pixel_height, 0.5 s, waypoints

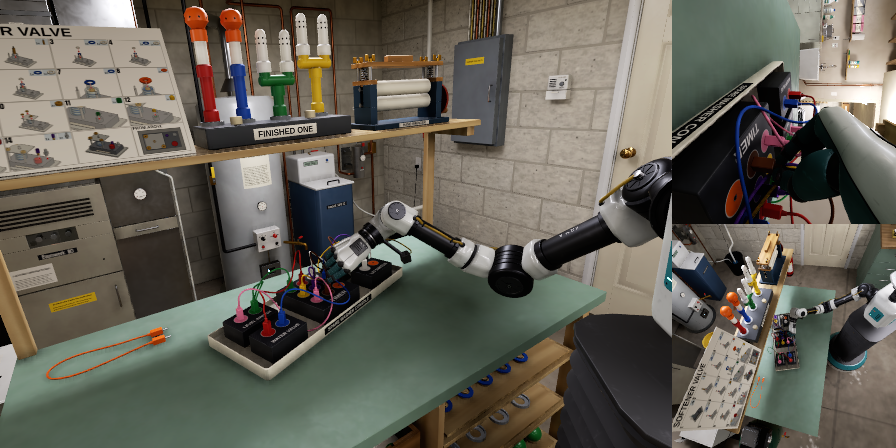R -45 455 886, -69 69 22, -39 -9 -92, 0, tips 13 40 124, 16 56 126, 6 45 63, -10 43 56, -22 41 51. Base. Camera 547, -2 32 95, 100 6 0

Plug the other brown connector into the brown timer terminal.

R328279090500500498501t504518493i504479491m500500500r500500500l500500500 B500500500
